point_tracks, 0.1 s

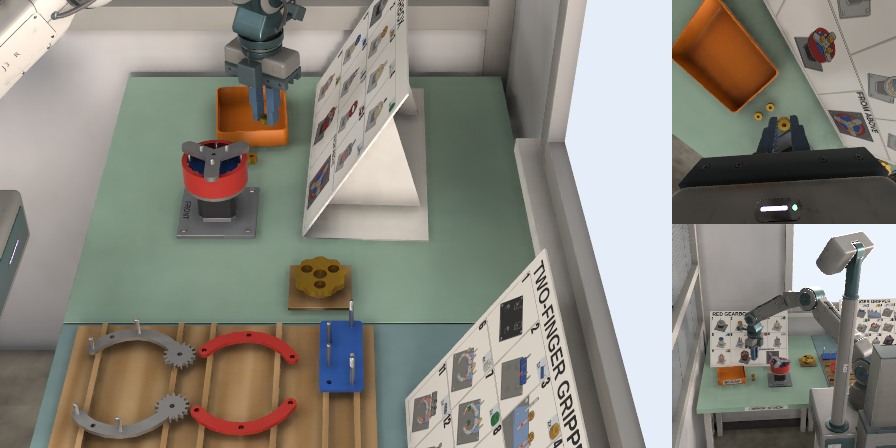R -112 -175 1779, 1 77 64, 86 32 -40, 17. Base. Camera 1104, 0 -77 -64
0: (260.6, 47.6, 1.702)
1: (255.0, 109.9, 1.786)
2: (274.4, 116.4, 1.772)
base: (0.000, 0.000, 0.000)

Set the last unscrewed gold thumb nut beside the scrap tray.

0: (265.3, 60.0, 1.722)
1: (264.6, 119.5, 1.810)
2: (273.5, 128.5, 1.790)
